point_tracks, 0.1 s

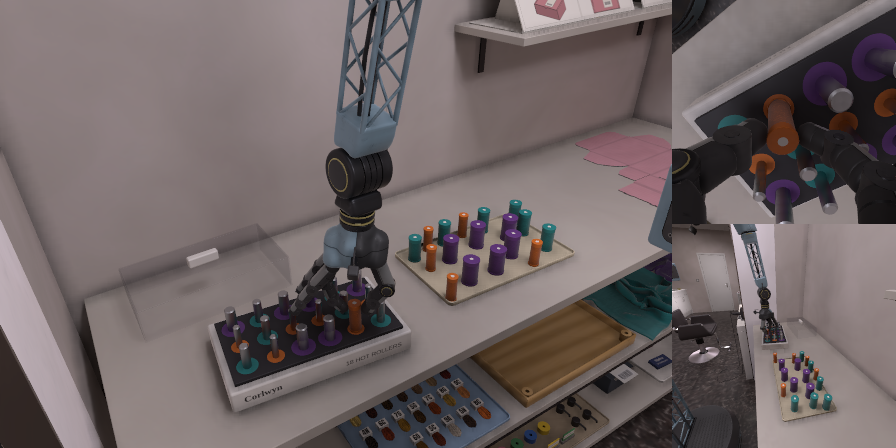R 34 149 969, -1 86 52, -99 -8 11, 22, tips 0 -25 175, 30 106 171, 0 20 178, -30 106 171. Camera 750, -5 -85 -52
0: (355.0, 249.4, 0.907)
1: (364.3, 303.5, 0.967)
2: (341.9, 301.3, 0.972)
3: (0.000, -0.025, 0.175)
4: (0.030, 0.106, 0.171)
5: (0.000, 0.020, 0.178)
6: (-0.030, 0.106, 0.171)

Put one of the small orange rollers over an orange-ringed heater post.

0: (355.1, 246.4, 0.904)
1: (365.7, 301.0, 0.963)
2: (340.7, 298.6, 0.969)
3: (0.000, -0.029, 0.175)
4: (0.030, 0.107, 0.171)
5: (0.000, 0.024, 0.178)
6: (-0.030, 0.107, 0.171)
